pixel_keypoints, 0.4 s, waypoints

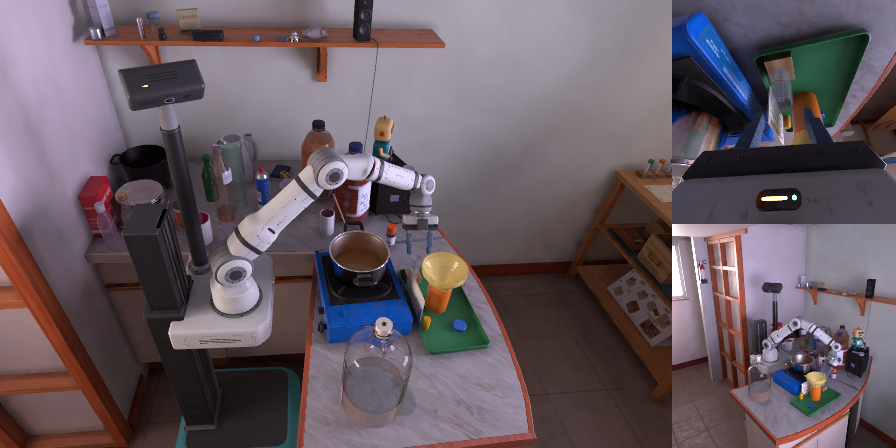R 282 90 1462, -1 99 16, 100 0 6, 56. Base. Camera 2037, 4 -77 -63

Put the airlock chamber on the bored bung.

R582496504 B500500500
